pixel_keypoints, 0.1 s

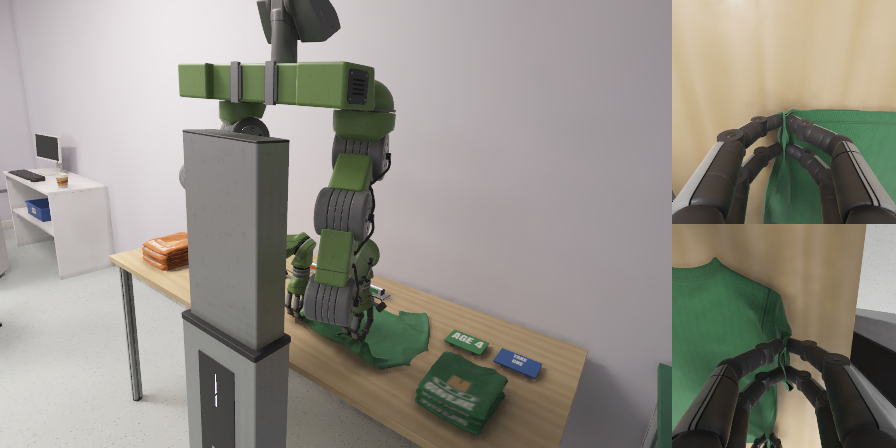R 59 322 1169, -5 95 31, -66 20 -73, 0, tips 19 -7 147, 18 8 147, -18 5 148, -18 -6 145. L -128 315 1399, -7 96 28, 66 -17 73, 0, tips 18 8 146, 18 -9 147, -18 -8 147, -18 9 146. Base. Camera 733, 6 -96 -29

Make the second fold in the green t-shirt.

R525602508524656507520660507t500527483i500461473m500462472r500534477 L465583501464629497462631503t500474485i500538474m500537475r500464477 B500500500
